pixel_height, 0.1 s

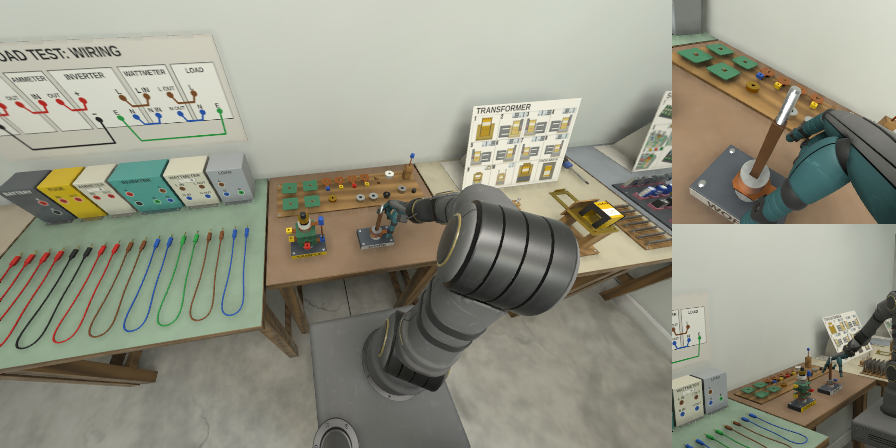R 146 540 425, -39 92 -7, -17 0 98, 58, tips 13 -9 104, 13 87 104, 6 36 62. Base. Head -10 52. Camera 613, 0 79 62, 100 0 0

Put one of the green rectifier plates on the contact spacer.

R382220074500500500502t500499500i500501500m500500499 B500500500
